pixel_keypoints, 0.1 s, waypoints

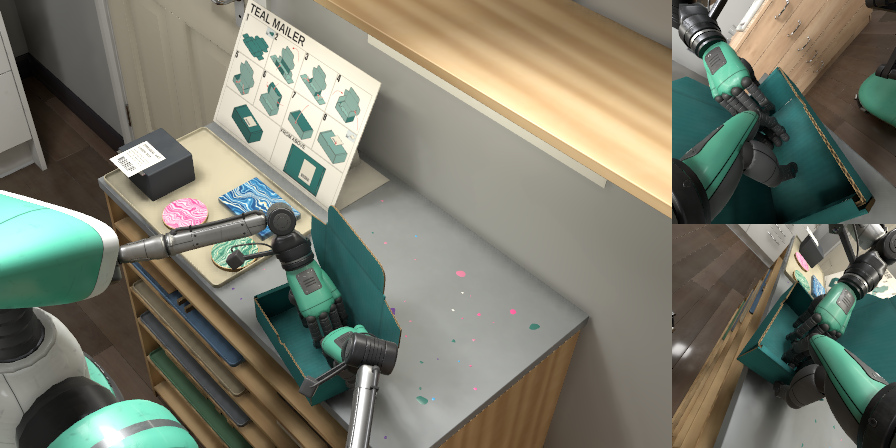R 16 260 1495, 14 65 75, -48 -61 62, 19, tips 15 32 123, 21 66 125, 4 66 125, -12 64 122, -27 65 109. L -42 194 1579, 8 69 72, -49 -61 63, 35, tips 15 -22 124, 21 -73 125, 4 -72 125, -13 -73 121, -27 -75 109. Base. Camera 2083, 1 -71 -70

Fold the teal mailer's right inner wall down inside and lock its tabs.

R499670498513735502506720495t502514497i500491498m500495499r500497499l500499500 L469597500468642501484676499t500501500i500501501m500500500r500500500l500500500 B500500500
